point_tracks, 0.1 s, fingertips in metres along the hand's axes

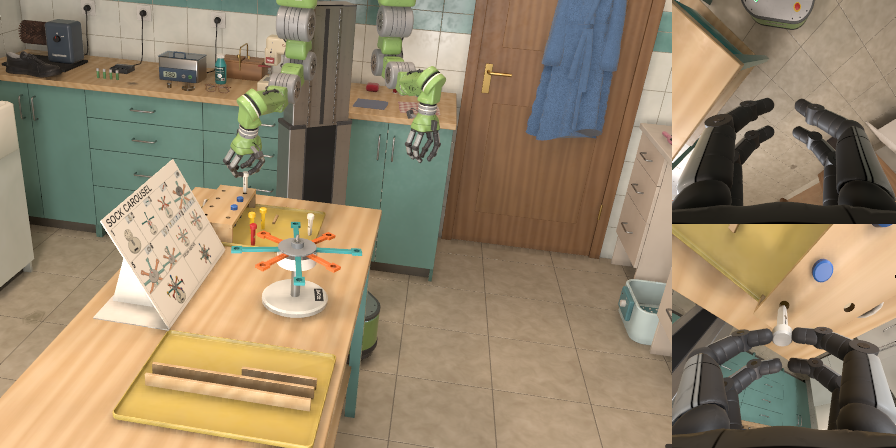R -299 -163 2209, -20 75 63, -80 24 -55, 17, tips 18 -18 131, 18 15 131, -18 11 130, -18 -10 129. L 283 -224 2294, -7 90 43, 83 -19 52, 22, tips 18 19 147, 18 -19 147, -18 -19 146, -18 19 146. Base. Camera 1809, 7 -90 -43
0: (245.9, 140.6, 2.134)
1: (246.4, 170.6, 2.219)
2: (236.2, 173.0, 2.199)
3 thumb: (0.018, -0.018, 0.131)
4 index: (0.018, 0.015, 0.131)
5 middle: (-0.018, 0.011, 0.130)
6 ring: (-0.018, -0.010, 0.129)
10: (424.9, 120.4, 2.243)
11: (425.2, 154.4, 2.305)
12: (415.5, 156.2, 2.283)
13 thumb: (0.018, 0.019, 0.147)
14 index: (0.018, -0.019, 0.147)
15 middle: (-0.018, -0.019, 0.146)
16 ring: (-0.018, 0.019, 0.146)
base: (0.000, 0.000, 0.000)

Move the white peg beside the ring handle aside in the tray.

0: (245.4, 146.9, 2.142)
1: (244.0, 177.0, 2.224)
2: (238.0, 178.4, 2.212)
3 thumb: (0.018, -0.014, 0.129)
4 index: (0.018, 0.009, 0.128)
5 middle: (-0.018, 0.009, 0.128)
6 ring: (-0.018, -0.008, 0.128)
10: (424.9, 120.4, 2.243)
11: (425.3, 154.4, 2.306)
12: (415.5, 156.2, 2.283)
